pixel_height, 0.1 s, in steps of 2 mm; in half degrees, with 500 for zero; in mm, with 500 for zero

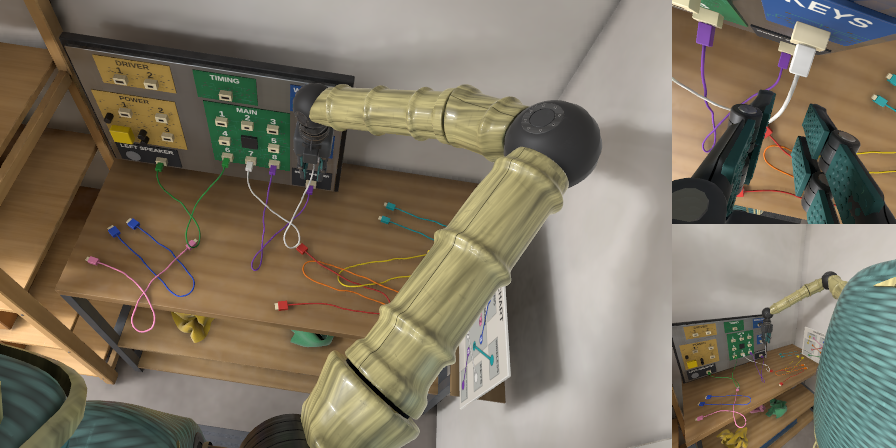R 21 950 730, 2 99 10, 99 -1 -13, 27. Camera 1954, 7 85 52, 100 -8 0

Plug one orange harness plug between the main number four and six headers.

R312168503500501500500
